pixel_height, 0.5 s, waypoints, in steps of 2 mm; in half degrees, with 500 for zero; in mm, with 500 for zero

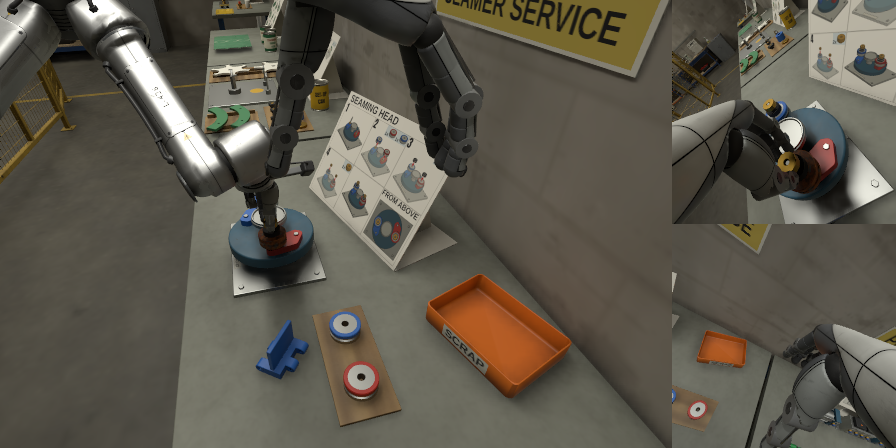R 15 124 255, 0 100 0, 100 0 8, 104, tips 9 -10 133, 25 112 135, 7 113 135, -11 113 131. L -146 453 618, 0 100 -1, 26 -1 -97, 21, tips 15 -32 134, 26 -70 135, 6 -68 135, -11 -46 60. Camera 1457, -1 60 80, 100 2 0

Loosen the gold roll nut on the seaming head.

R359149666500500500500 L269219502500500500502t500501500i500499500m500499500r500501501
